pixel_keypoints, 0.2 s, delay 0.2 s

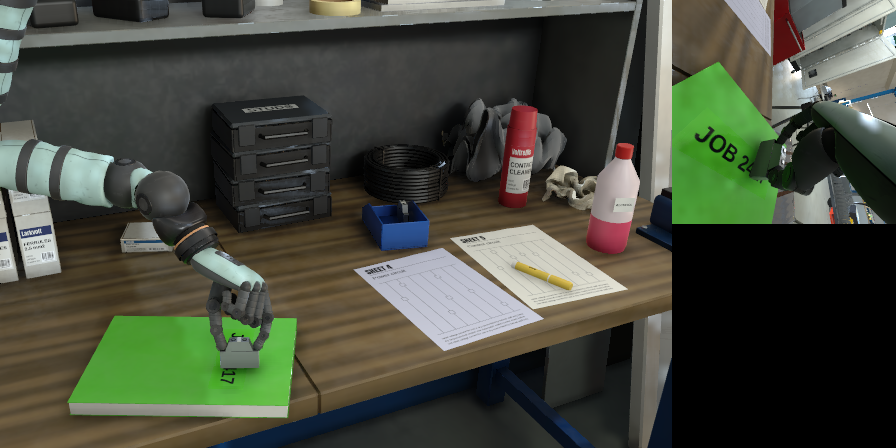R -138 168 982, 0 100 -5, 99 0 -12, 23, tips 14 20 124, 23 71 125, 5 45 63, -12 42 56, -28 39 51. Base. Camera 641, 1 -91 -42

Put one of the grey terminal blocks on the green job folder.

R405552503395676502413677504t502507499i499495498m500499504r500499504l500500503 B500500500
